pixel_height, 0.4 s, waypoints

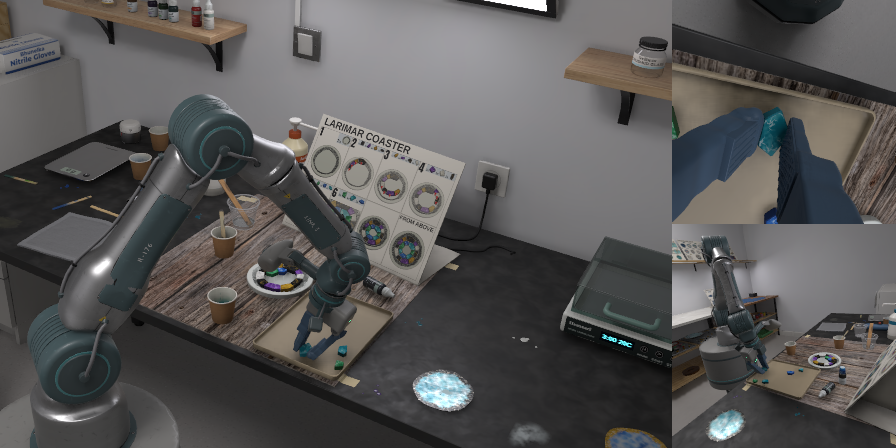R -12 1003 1301, -30 94 16, -82 -34 46, 18. Base. Camera 1034, 3 49 87, 100 -5 0

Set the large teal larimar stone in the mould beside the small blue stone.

R300321042500553500497 B500500500
